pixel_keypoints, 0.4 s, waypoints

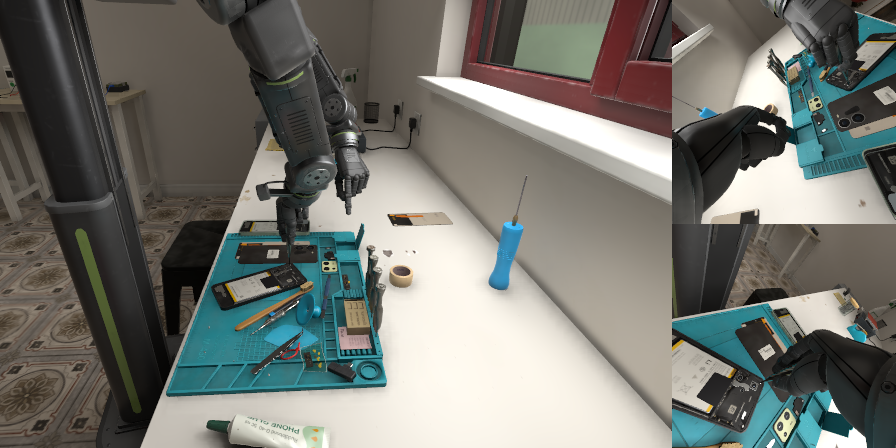R -91 26 730, -2 91 41, -40 -38 84, 2, tips 11 32 105, 20 46 106, 5 46 105, -9 35 52, -18 34 47. L 18 -51 849, -8 89 44, -38 -43 82, 0, tips 28 -65 79, 24 -89 104, 5 -33 54, -8 -32 49, -18 -31 46. Base. Camera 1180, 2 -89 -45

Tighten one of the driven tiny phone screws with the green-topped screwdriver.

R450431499451522503452516498t502505498i499497499m500498499r500500500l500500500 L512387500505462500509467500t500500500i500497498m500500500r500500500l500500500 B500500500
